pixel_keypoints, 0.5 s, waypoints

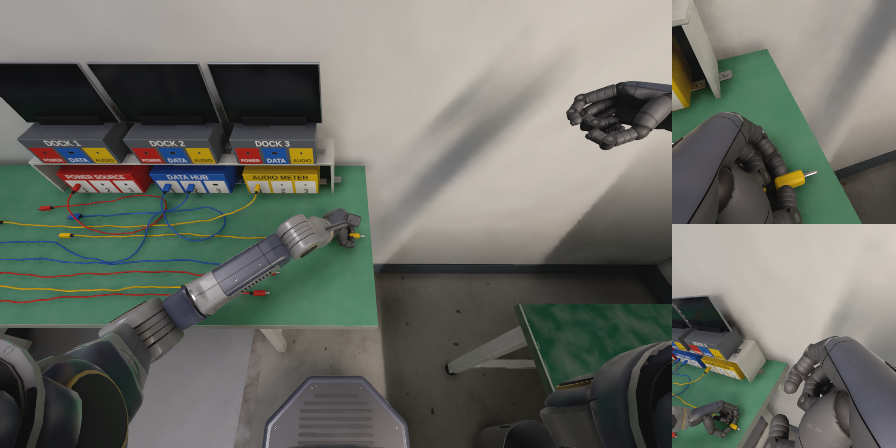R 383 -145 436, -81 46 36, -20 -79 58, 11, tips 17 29 107, 18 66 108, 6 43 74, -10 40 66, -22 39 60. L 46 35 730, 50 51 70, 0 81 -59, 2, tips 17 -33 107, 18 -58 109, 7 -44 74, -10 -41 66, -21 -39 59. Base. Head 0 54. Camera 1410, 0 -59 -81

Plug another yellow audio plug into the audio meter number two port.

R831291500745373497730353503t500500500i500499500m500500500r500500500l500500500 L493482501516521504516515497t501487493i502513493m500500494r500500496l501499496 B500500500 E499499
